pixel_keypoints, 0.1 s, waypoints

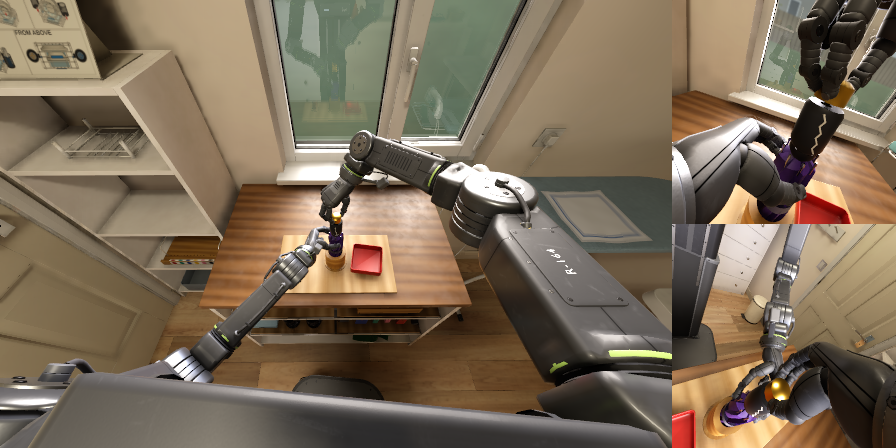R 0 -20 640, 0 62 79, -85 41 -32, 22, tips 12 22 104, 21 55 106, 5 56 105, -9 35 47, -18 35 43. L -7 45 725, 79 3 61, 40 72 -57, 40, tips 13 -10 104, 20 -63 106, 5 -64 105, -8 -36 47, -18 -35 43. Base. Head 5 52. Camera 762, 0 -61 -79

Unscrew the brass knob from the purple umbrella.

R499440499503484496495490504t501514496i498492498m500493498r501498502l501499501 L463520500500528506494512494t503471493i499515497m500513496r500501501l500500500 B500499500 E495500
